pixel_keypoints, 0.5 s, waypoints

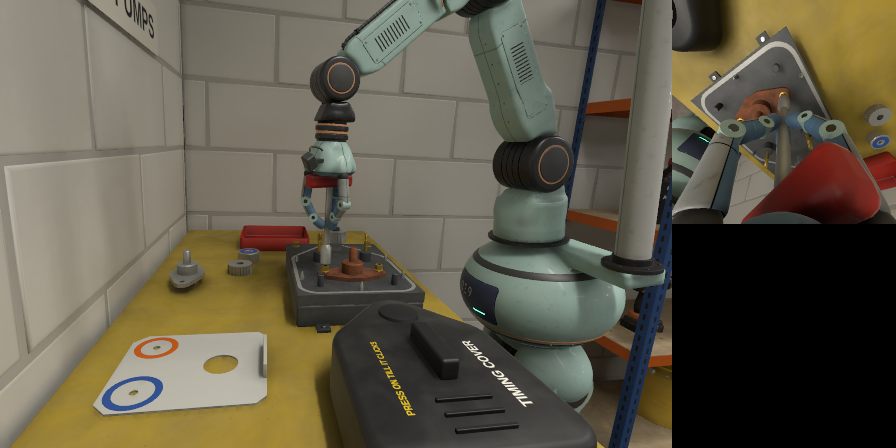R -16 -4 711, -5 98 21, -62 -20 76, 6, tips 0 -11 146, 10 5 146, -10 5 146. Base. Camera 1161, 5 -98 -21

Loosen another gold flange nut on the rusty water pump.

R494399500493496501489493498t497517490i479486483m519488487 B500500500
